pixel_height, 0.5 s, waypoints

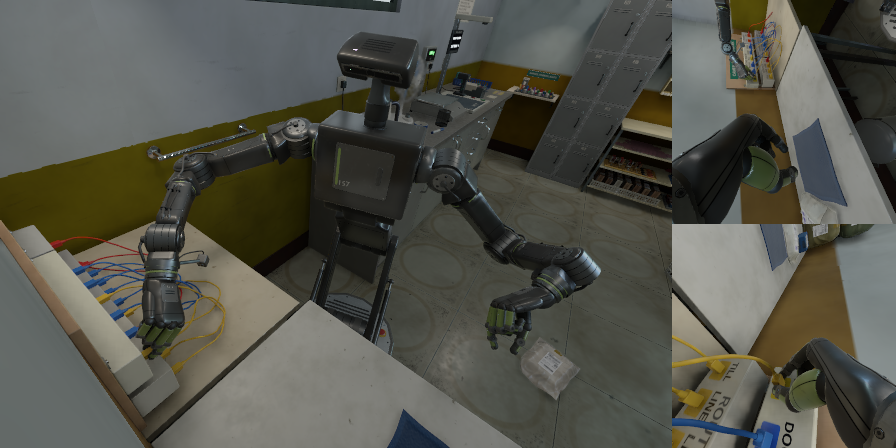R -323 598 343, -42 76 -50, 75 -3 -66, 1, tips 16 36 124, 16 60 127, 7 45 63, -10 43 55, -22 42 51. L 410 557 365, -16 73 -67, 97 -1 -24, 12, tips 16 -28 125, 15 -66 126, 6 -44 74, -10 -41 66, -21 -39 59. Base. Camera 763, 5 59 80, 100 -9 0

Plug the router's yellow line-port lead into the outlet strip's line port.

R149348166500501501505t499496500i499505500r499499500l500500500 L503344207500500500499t500500500i500500500m500500500r500500500l499500499 B500500500
